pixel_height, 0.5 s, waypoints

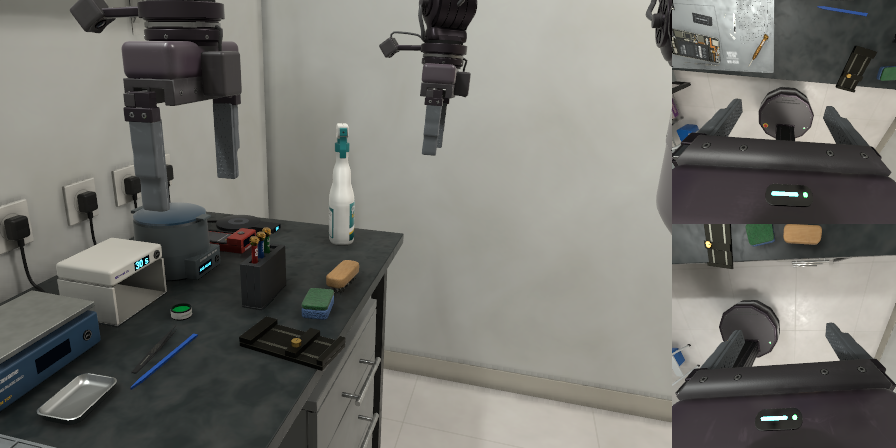R 157 158 877, -6 100 -7, 25 8 96, 110. L -129 123 493, 0 100 0, 31 0 95, 110. Camera 444, 0 32 95, 100 -1 0

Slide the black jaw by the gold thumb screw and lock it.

R430167243485476516500 L194178321
